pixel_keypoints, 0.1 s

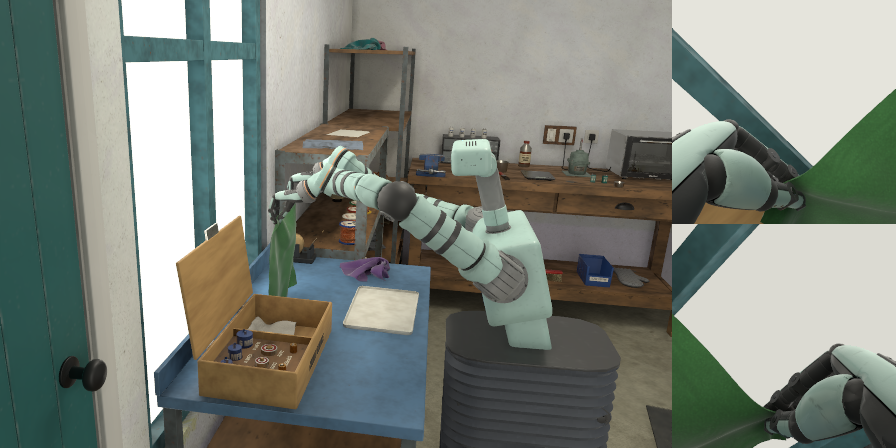R -137 -74 1838, -36 87 34, -92 -39 5, 0, tips 10 35 105, 18 40 105, 3 39 105. L -167 -14 1668, -34 85 40, 92 39 -5, 0, tips 11 -34 106, 19 -42 106, 2 -41 106. Base. Camera 758, 3 -96 -28

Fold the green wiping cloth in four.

R471418499461470502455467502t505523490i497486492m501493496 L457443502447500501441496501t505474489i497516492m502509495 B500500500
